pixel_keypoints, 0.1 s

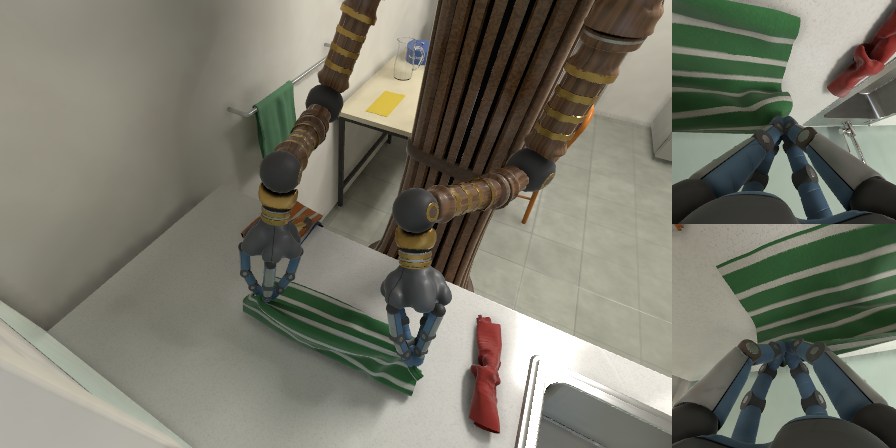R -158 151 771, -18 89 41, 15 44 -89, 2, tips 0 -10 179, 12 3 182, 2 12 181, -12 -2 180. L 154 253 667, 4 98 18, 83 -13 54, 3, tips 0 8 183, 9 -2 183, -1 -14 183, -8 -2 183. Camera 1701, 0 -67 -75

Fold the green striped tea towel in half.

R437530510432592512433599521t500516490i471498482m498473483r525503485 L576600524580682521574685526t500477487i468502482m501532479r531502482
